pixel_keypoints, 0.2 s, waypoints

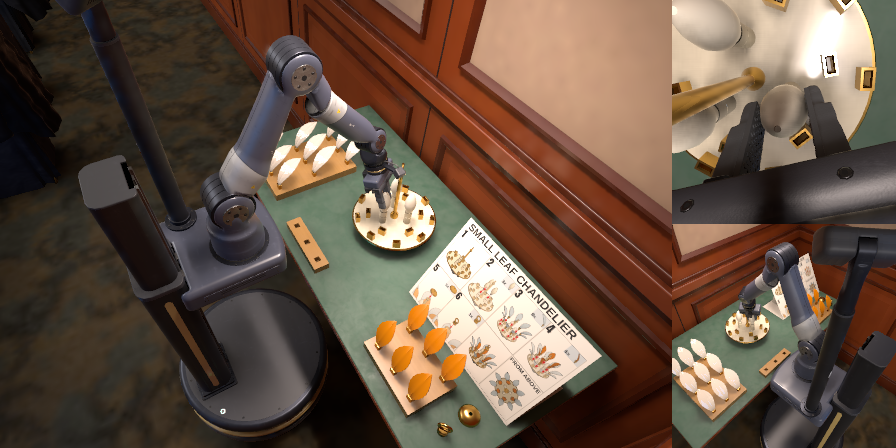R 148 -72 1305, 25 70 67, -45 69 -56, 34. Base. Camera 1096, 1 -63 -78

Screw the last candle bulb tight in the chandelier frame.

R541415503553454502542472500 B500500500
